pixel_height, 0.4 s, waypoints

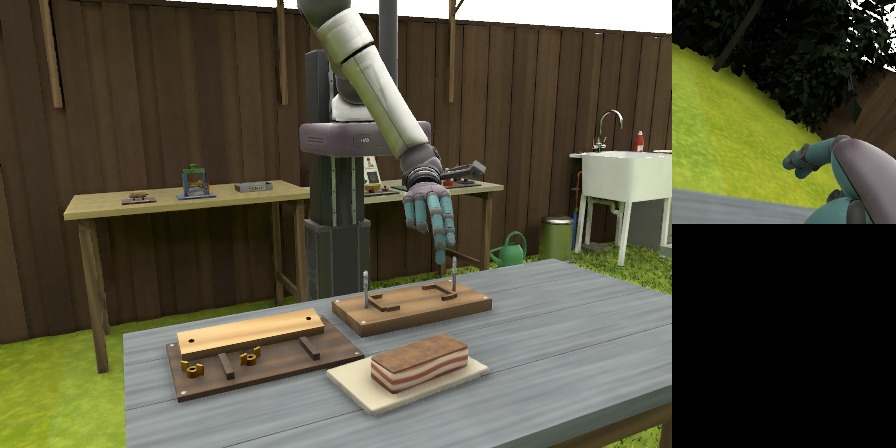R 165 211 766, 1 86 -51, -13 -51 -85, 96, tips 15 -12 123, 23 106 124, 6 106 125, -10 40 66, -21 39 59. Base. Camera 397, 0 21 98, 100 2 0

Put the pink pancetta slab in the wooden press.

R444280141515482553500t500500500i500500500m500500500r500500500l500500500
